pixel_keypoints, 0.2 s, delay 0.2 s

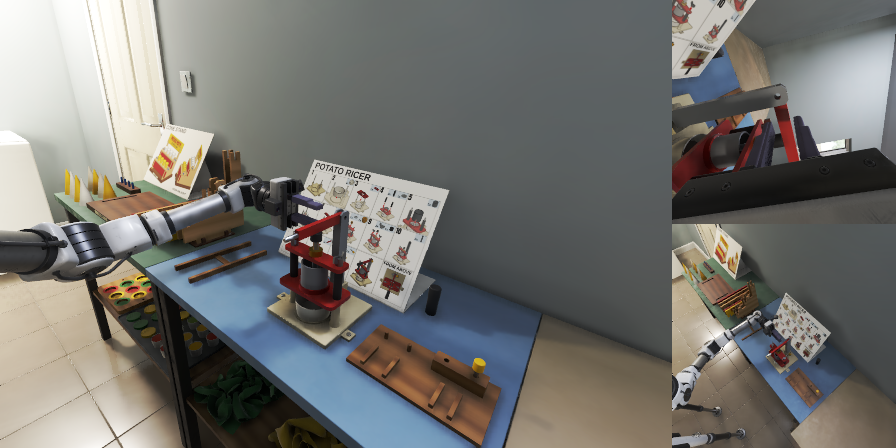R -43 -19 668, 78 28 -56, 6 -92 -38, 28. Base. Camera 456, 6 -92 -38

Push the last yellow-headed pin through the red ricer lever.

R442429430485473458488438442
